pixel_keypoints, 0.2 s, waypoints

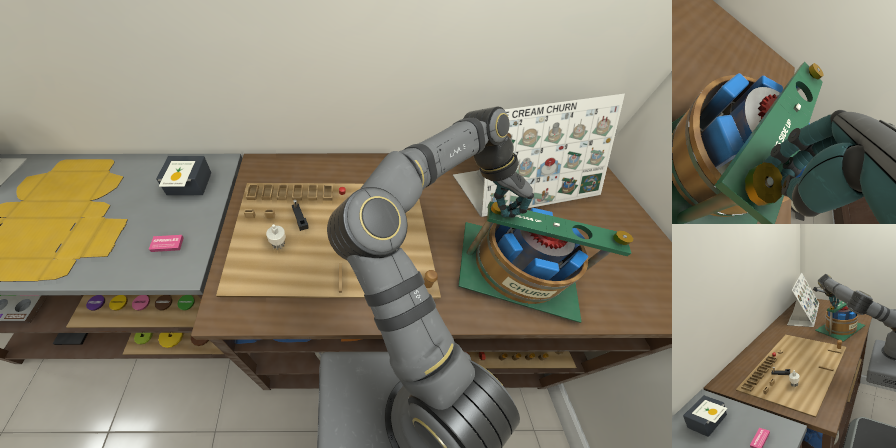R 367 -31 659, 0 62 78, 92 30 -25, 0, tips 4 45 98, 22 51 106, 5 47 104. Base. Head 0 52. Camera 1543, 0 -62 -79

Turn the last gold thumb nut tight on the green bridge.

R691404491650463499677474488t509467507i497514500m501518501 B500500501 E499500
